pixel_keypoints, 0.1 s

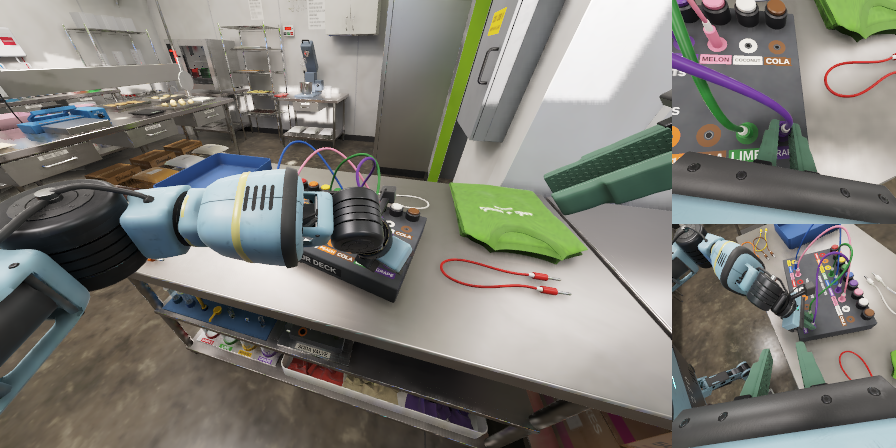R 210 -32 202, -61 36 70, 47 -54 70, 32. L 113 72 475, 42 37 83, 72 42 -55, 14. Base. Head 0 37. Camera 1287, 0 -80 -60

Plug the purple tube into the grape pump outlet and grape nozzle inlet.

R925283498 L538523496556553505548545489 B500500500 E499500
